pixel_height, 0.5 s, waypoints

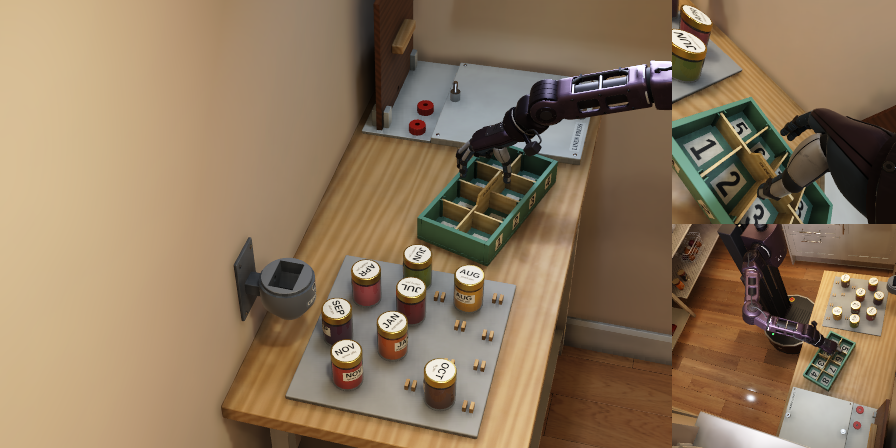R 218 1306 1607, -2 100 2, -95 -3 31, 68, tips 13 -2 104, 19 78 106, 5 79 105, -8 34 56, -18 32 51. Base. Camera 1417, -3 66 75, 100 4 0

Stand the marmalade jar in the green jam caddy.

R440228136498499499495t500504500i500501500m500499500r500500500l500500500 B500500500
